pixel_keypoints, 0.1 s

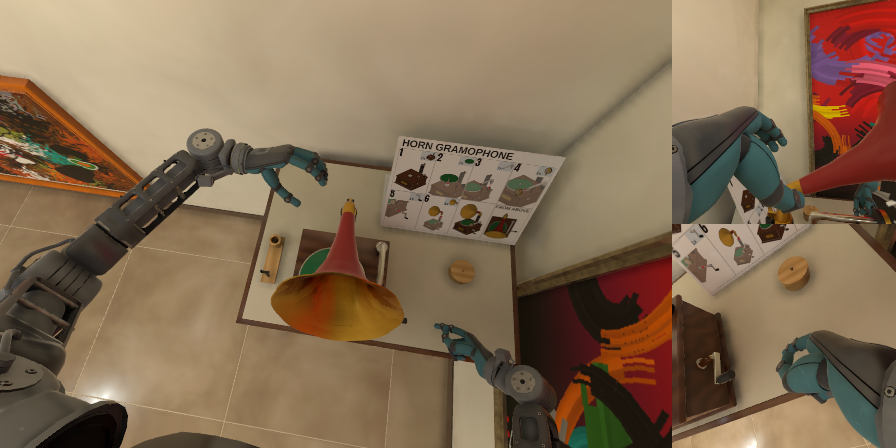R 256 312 803, -87 16 47, 40 -35 85, 0, tips 32 78 94, 29 110 122, 5 40 64, -10 38 58. L -58 -70 657, 69 64 32, -70 51 49, 66, tips 15 -6 124, 21 -87 125, 4 -87 125, -12 -87 122. Base. Head 24 69. Camera 939, 0 -36 -93

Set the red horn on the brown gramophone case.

done
